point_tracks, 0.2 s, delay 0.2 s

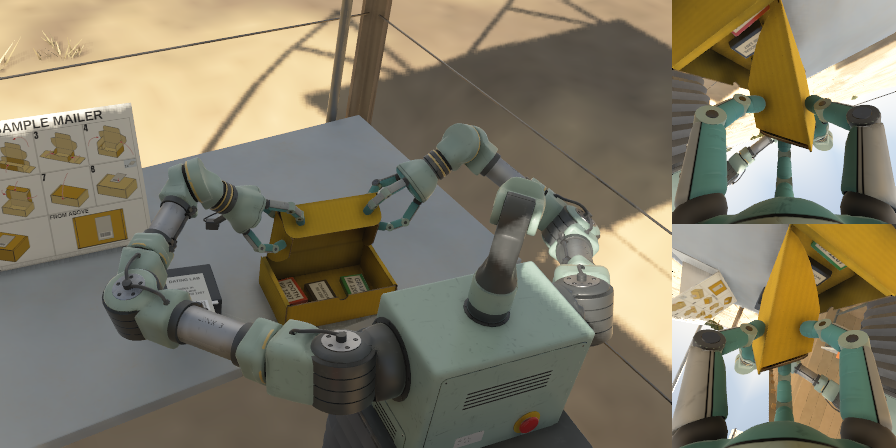R 75 -23 1835, -80 60 3, 40 57 -72, 49, tips 0 -32 146, 26 15 146, -31 19 146. L -99 7 1764, 69 34 64, -39 -56 73, 53, tips 0 35 146, 28 -16 145, -31 -17 146. Base. Camera 1291, 12 -78 -62
0: (418.4, 176.9, 1.832)
1: (364.5, 202.5, 1.860)
2: (378.8, 221.1, 1.810)
3: (0.000, -0.032, 0.146)
4: (0.026, 0.015, 0.146)
5: (-0.031, 0.019, 0.146)
10: (238.8, 204.9, 1.688)
11: (278.5, 216.4, 1.790)
12: (291.4, 237.1, 1.737)
13: (0.000, 0.035, 0.146)
14: (0.028, -0.016, 0.145)
15: (-0.031, -0.017, 0.146)
base: (0.000, 0.000, 0.000)

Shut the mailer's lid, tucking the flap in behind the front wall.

0: (422.3, 192.6, 1.820)
1: (366.4, 215.4, 1.845)
2: (383.0, 238.9, 1.807)
3: (0.000, -0.031, 0.146)
4: (0.028, 0.015, 0.147)
5: (-0.031, 0.017, 0.146)
10: (244.6, 221.5, 1.678)
11: (286.3, 231.6, 1.775)
12: (292.8, 252.7, 1.739)
13: (0.000, 0.031, 0.146)
14: (0.024, -0.014, 0.144)
15: (-0.023, -0.013, 0.145)
